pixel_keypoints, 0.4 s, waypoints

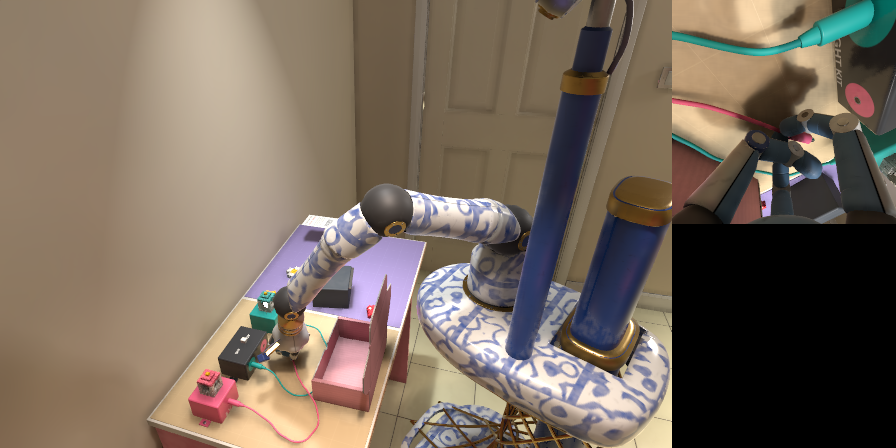R -118 343 1149, -7 67 74, -31 -71 63, 14, tips 0 28 101, 8 0 129, -8 0 129. Base. Camera 892, -4 -86 -51

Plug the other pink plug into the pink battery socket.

R456630478456674479451663473t500500500i486499490m514499490 B500500500
